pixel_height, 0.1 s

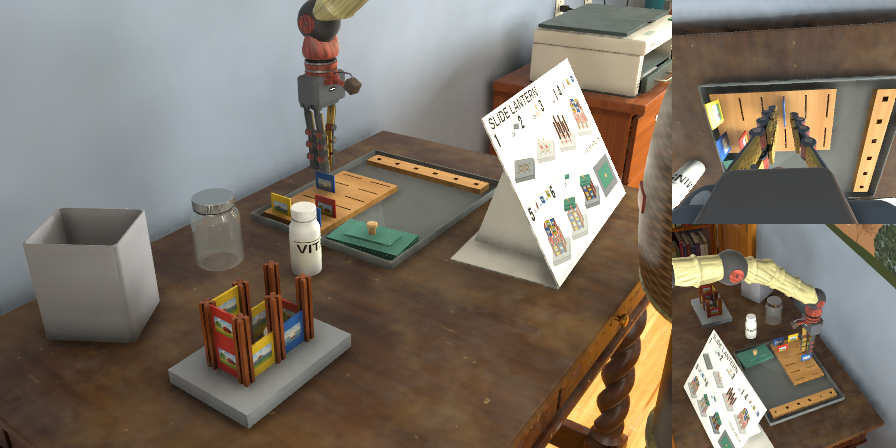R -40 542 1367, 0 100 -1, 63 1 78, 20. Base. Camera 629, -1 45 89, 100 3 0

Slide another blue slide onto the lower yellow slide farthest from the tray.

R324160083 B500500500
